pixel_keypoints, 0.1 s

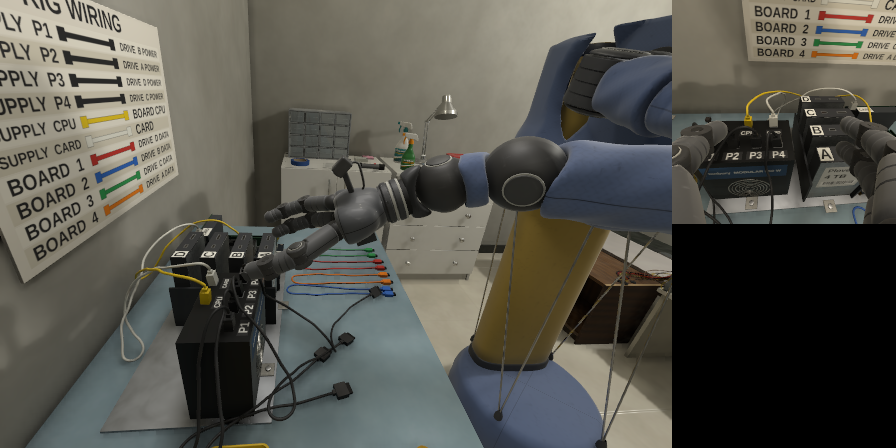R -99 27 455, -94 31 15, 1 -41 91, 124, tips 0 -75 177, 15 72 178, -15 72 178. Base. Camera 1231, 7 -91 -41

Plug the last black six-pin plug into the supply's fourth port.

R504481452415555513446496482t500505500i500489500m500489500 B500500500
